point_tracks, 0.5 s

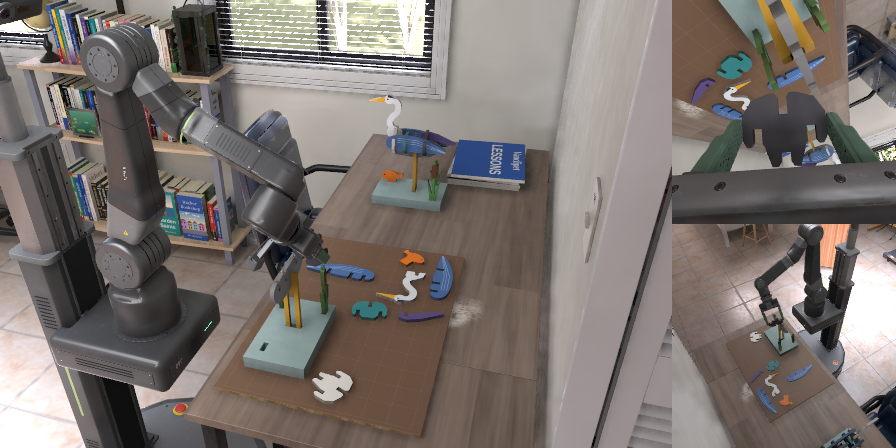R -60 48 1263, 26 30 92, -79 -48 38, 83. Base. Camera 952, -3 -85 -52
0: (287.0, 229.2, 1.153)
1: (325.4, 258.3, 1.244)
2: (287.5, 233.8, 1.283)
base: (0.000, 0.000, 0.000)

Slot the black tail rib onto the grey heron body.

0: (268.8, 237.1, 1.163)
1: (310.9, 245.0, 1.264)
2: (271.0, 234.8, 1.291)
